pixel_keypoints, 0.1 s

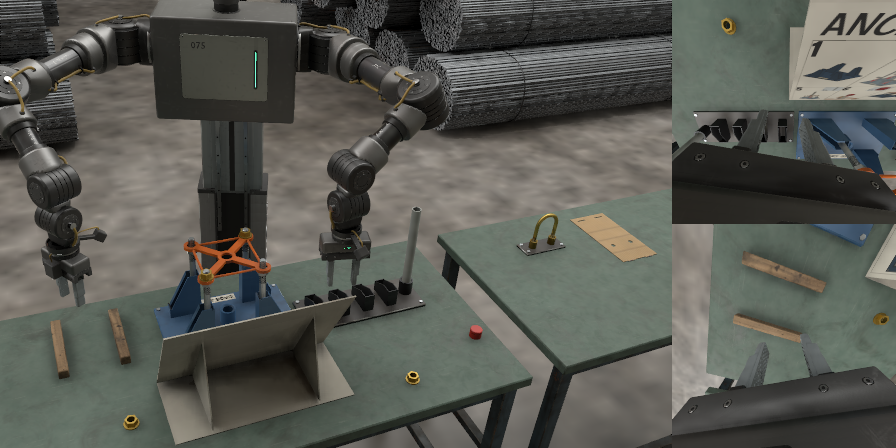R -602 163 1623, -6 84 54, 82 35 -46, 45. L 14 129 1662, -7 84 54, -98 4 -19, 45. Base. Camera 1230, 7 -84 -54

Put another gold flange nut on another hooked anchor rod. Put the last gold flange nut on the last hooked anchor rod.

R230541500 L521530491505599486528587497 B500500500
